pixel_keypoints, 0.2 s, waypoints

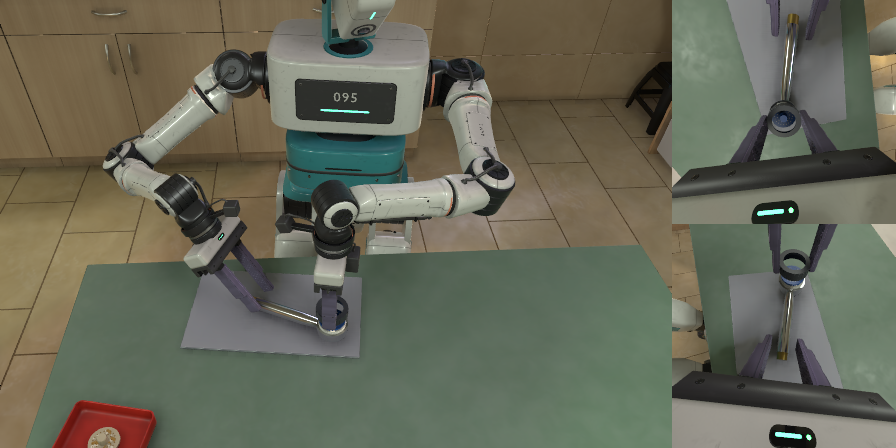R -150 141 1134, 52 74 42, -37 64 -68, 45. L -8 157 1074, -2 73 69, 13 -68 72, 59. Base. Camera 926, 1 -73 -69

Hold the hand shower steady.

R394551510436601507422633511 L495565507496608503492652510 B499500500
